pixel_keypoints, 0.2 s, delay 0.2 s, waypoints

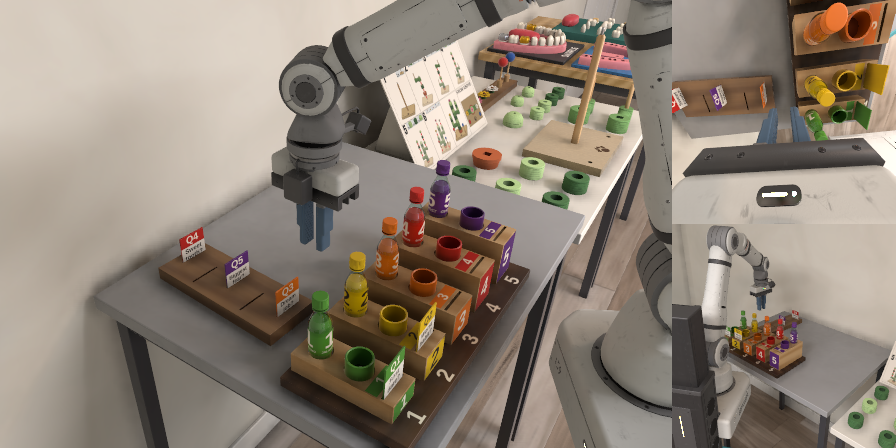R -29 18 827, -1 84 54, 80 33 -49, 18. Base. Camera 1417, 1 -84 -54

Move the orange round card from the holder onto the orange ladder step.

R449458572441553566460568567 B500500500
